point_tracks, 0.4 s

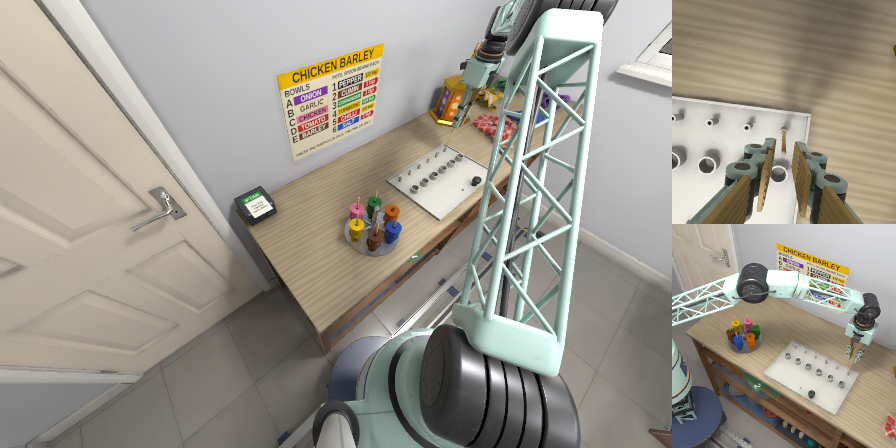R 562 -473 1026, 0 58 81, 78 -51 36, 22. Base. Camera 735, 0 -58 -81
0: (470.7, 91.9, 0.928)
1: (455.1, 121.2, 1.018)
2: (460.5, 118.1, 1.033)
base: (0.000, 0.000, 0.000)

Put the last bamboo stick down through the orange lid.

0: (468.0, 97.9, 0.947)
1: (452.9, 126.1, 1.037)
2: (458.2, 122.9, 1.052)
